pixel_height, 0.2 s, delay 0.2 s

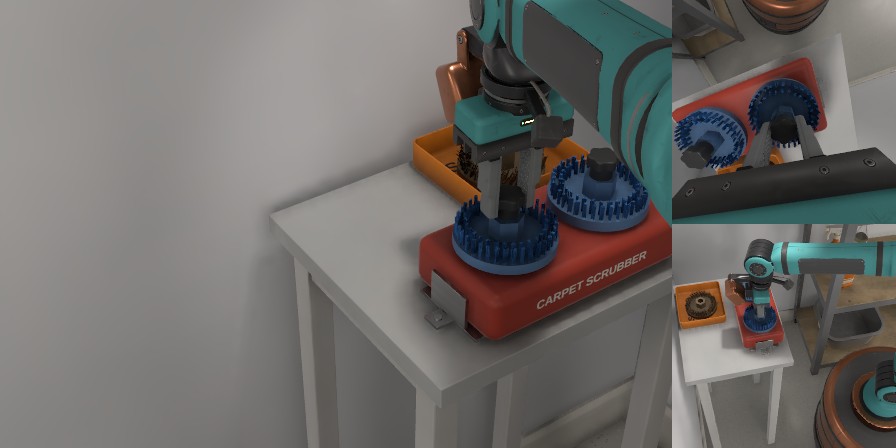R 157 627 879, 0 100 1, -91 0 -41, 33. Camera 753, -2 60 80, 100 3 0

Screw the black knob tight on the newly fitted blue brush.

R508199126500616501491
